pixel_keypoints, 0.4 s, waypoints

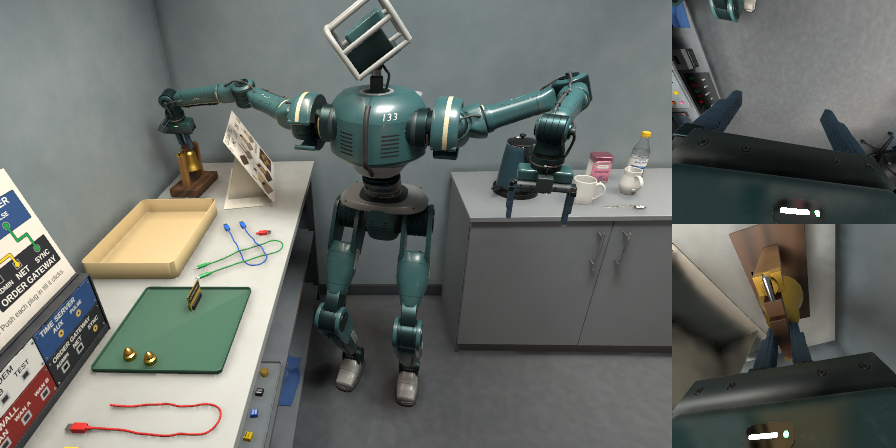R -596 -310 1779, 9 71 69, -99 -4 16, 18. L 473 -21 1050, 4 87 49, 95 12 -30, 110. Base. Camera 750, -4 -87 -49

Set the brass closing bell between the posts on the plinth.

R341346502354385502349385501 L707415500 B500500500
